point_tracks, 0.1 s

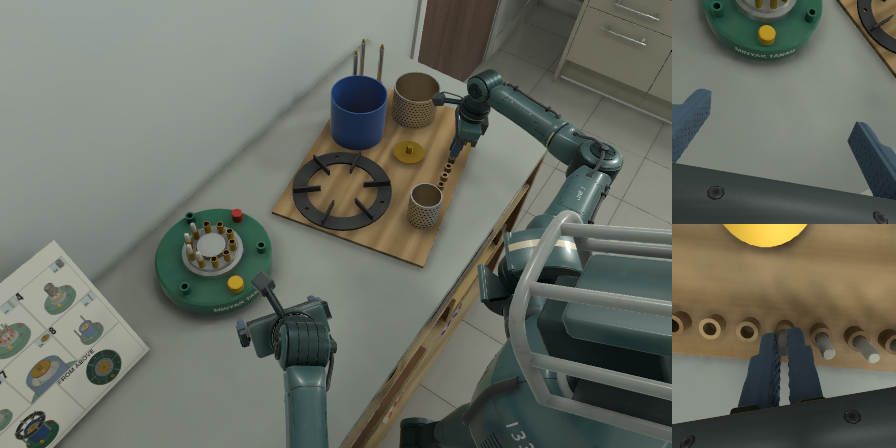R 295 -185 1466, -16 57 81, 10 -81 58, 8. L -95 148 962, -25 -5 97, 93 -30 23, 110. Base. Camera 1127, 2 -59 -81
0: (470.3, 114.0, 1.369)
1: (453.9, 152.8, 1.457)
2: (453.7, 144.4, 1.474)
10: (290.1, 330.4, 0.846)
11: (314.2, 300.8, 0.977)
12: (238.4, 327.2, 0.947)
base: (0.000, 0.000, 0.000)

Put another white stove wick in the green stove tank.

0: (470.3, 108.5, 1.350)
1: (453.6, 146.8, 1.442)
2: (453.4, 140.9, 1.453)
10: (290.1, 330.4, 0.846)
11: (314.2, 300.8, 0.976)
12: (238.4, 327.2, 0.947)
